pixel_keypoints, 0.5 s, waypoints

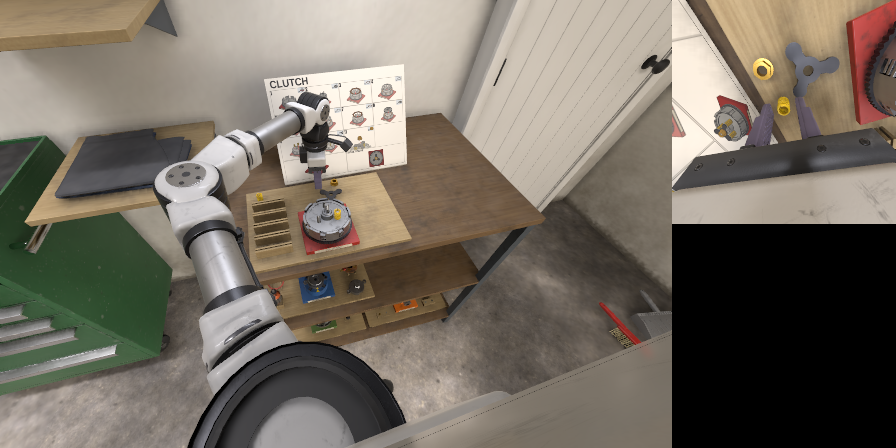R -54 -131 807, 0 64 77, 8 77 -64, 32. Camera 582, 0 -64 -77

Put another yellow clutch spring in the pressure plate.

R479383500481431488482438513
